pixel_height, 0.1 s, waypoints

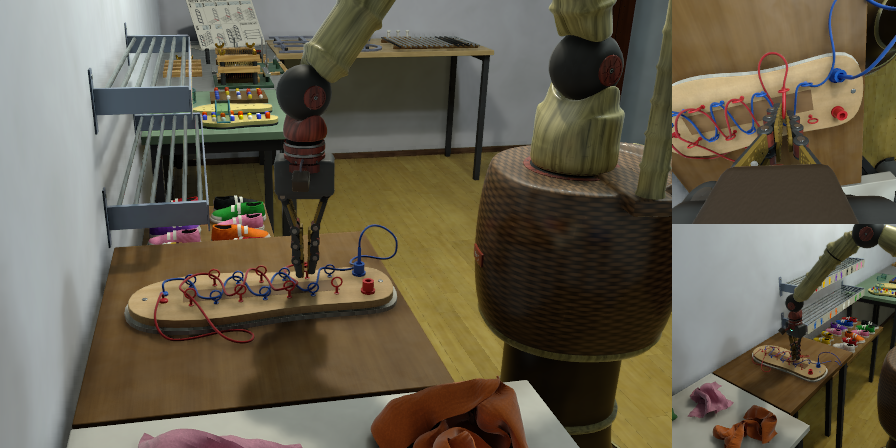R -45 485 1054, 0 100 0, 100 0 1, 5. Camera 556, 0 37 93, 100 -1 0

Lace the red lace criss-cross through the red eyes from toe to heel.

R318265078500482500496
